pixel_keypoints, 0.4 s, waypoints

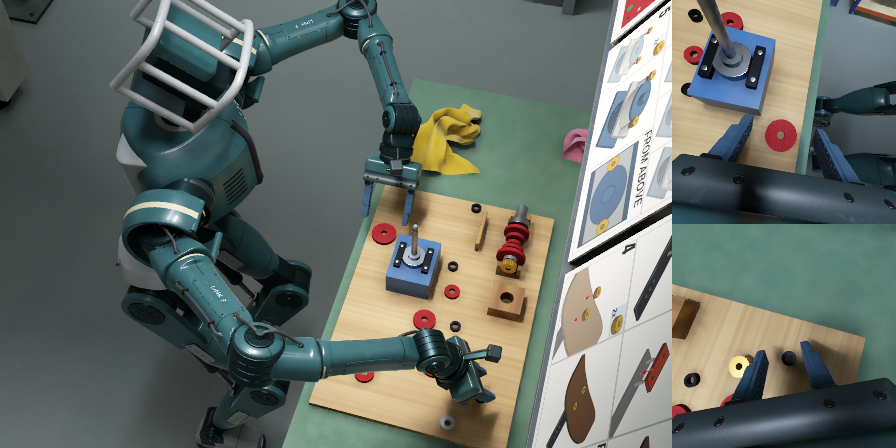R 276 300 1751, 56 40 73, 21 78 -59, 42. L 105 -19 1969, -13 92 37, -96 -21 20, 74. Base. Camera 2521, -4 -59 -80

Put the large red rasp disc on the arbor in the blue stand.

R617716505641719506652766504 L557404500527478500570492500 B500500500
